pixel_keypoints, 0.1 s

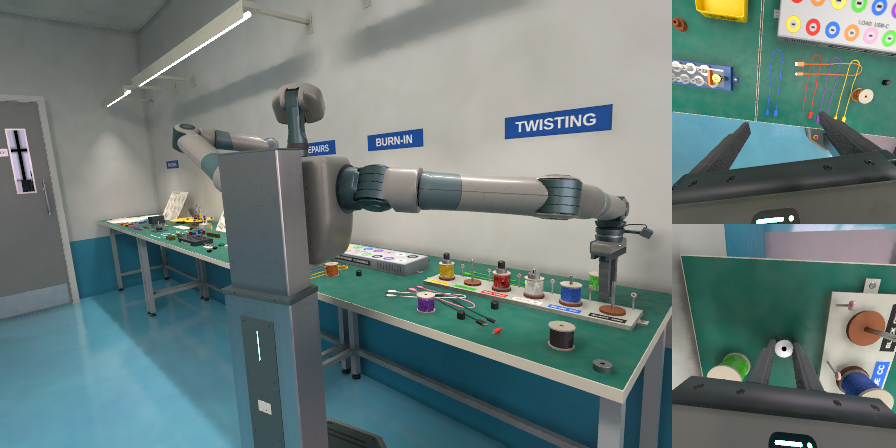R 806 210 1148, 6 99 16, -81 15 -58, 31. L -274 -83 1719, 6 99 16, 84 3 -53, 128. Base. Camera 456, -6 -99 -16

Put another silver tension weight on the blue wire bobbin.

R770545500770601498765606503 L436431500 B500500500
